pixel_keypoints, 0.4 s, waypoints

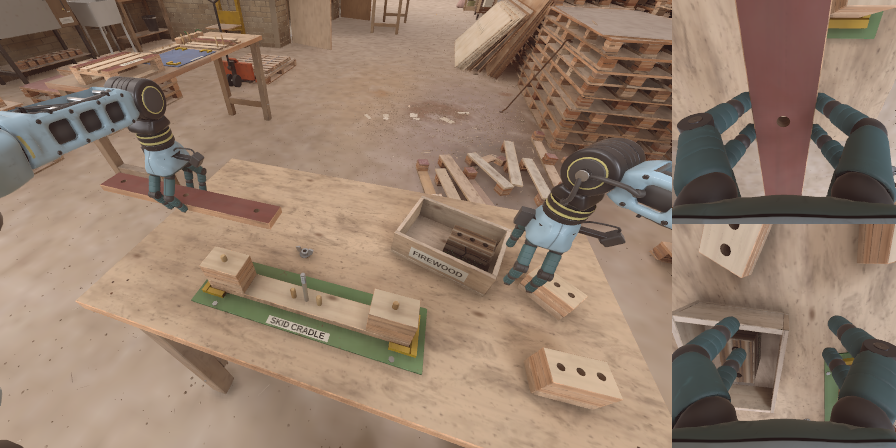R 363 75 524, 0 70 72, -45 64 -62, 84, tips 19 -50 131, 19 50 131, -19 50 131, -19 -50 131. L -351 -65 625, 0 71 71, -30 67 -67, 51, tips 19 33 130, 19 -34 131, -19 -34 131, -19 33 131. Base. Camera 563, 0 -71 -71

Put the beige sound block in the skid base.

R834656212752655290782765232t500500500i500500500m500501500r500499500 L327388498342469507358446491t500478495i500537487m500537487r500464487 B500500500
